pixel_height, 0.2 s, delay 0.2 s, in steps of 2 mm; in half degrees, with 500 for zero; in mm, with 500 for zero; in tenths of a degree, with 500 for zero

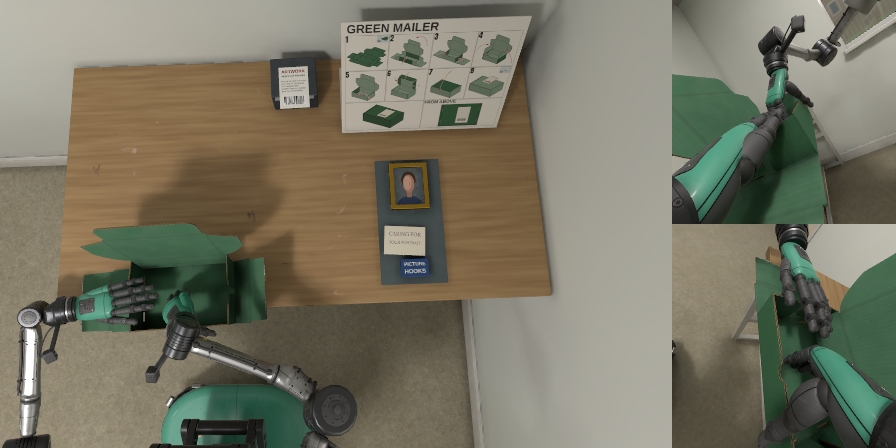R -342 1096 -36, 25 96 -8, -78 25 57, 96, tips 15 -12 123, 21 104 125, 4 106 125, -13 105 122, -28 102 103. L -491 1120 -13, 62 78 2, -77 61 -20, 29, tips 54 -104 75, 27 -144 97, 4 -153 102, -17 -145 98, -41 -123 85. Base. Camera 1928, 0 98 18, 100 0 0

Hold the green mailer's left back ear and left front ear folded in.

R198318409494500495496t500507502i500496501m500497501r500495500l500497501 L141308399491499500499t503500500m500500500r500500500l496507506 B500500500
